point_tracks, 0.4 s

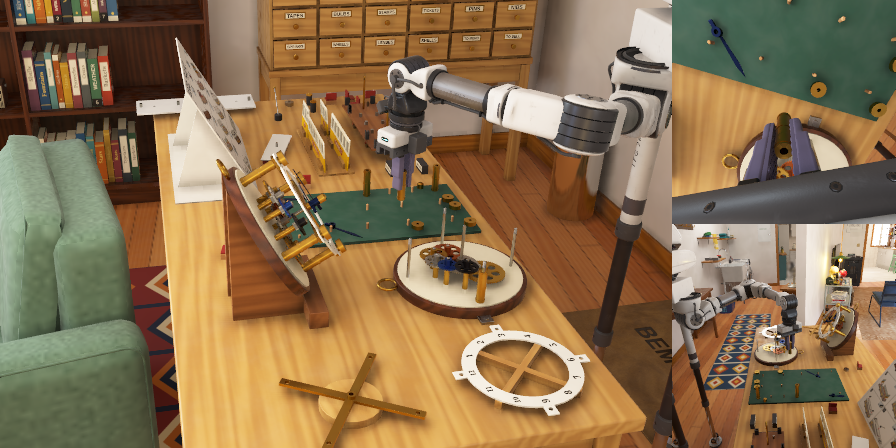R 133 -86 1654, -2 88 48, 75 -30 59, 15. Base. Camera 848, 2 -88 -48
0: (404.8, 125.1, 1.597)
1: (394.9, 182.9, 1.644)
2: (406.9, 178.3, 1.665)
base: (0.000, 0.000, 0.000)

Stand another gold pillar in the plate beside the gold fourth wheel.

0: (410.5, 139.3, 1.500)
1: (402.9, 199.4, 1.551)
2: (409.9, 196.2, 1.563)
